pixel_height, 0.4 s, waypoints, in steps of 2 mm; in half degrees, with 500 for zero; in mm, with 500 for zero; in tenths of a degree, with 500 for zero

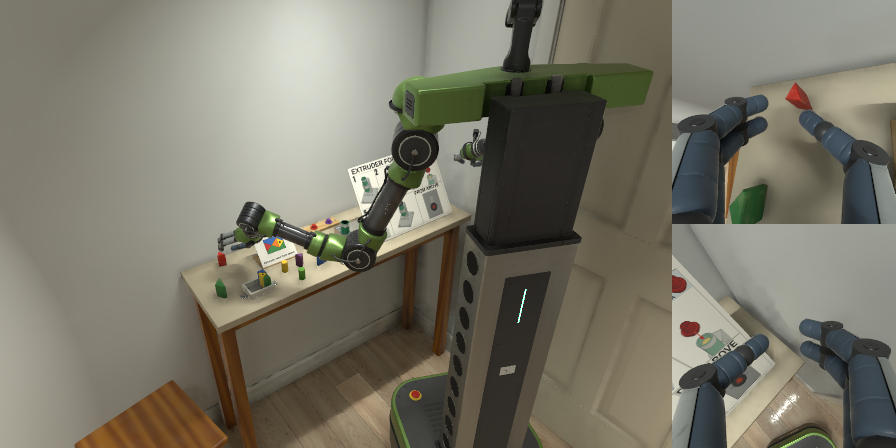R 483 725 1643, 12 64 76, 99 0 -16, 28, tips 0 -23 145, 12 22 147, -12 22 147. L -395 873 1325, -73 60 31, 67 55 51, 29, tips 0 23 145, 12 -23 147, -12 -23 147. Base. Camera 1791, -2 51 86, 100 3 0

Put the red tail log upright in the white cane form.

R468160533499500500501t500500500i500500500m500500500 L221244456535460448499i500501500m500500500 B500500500
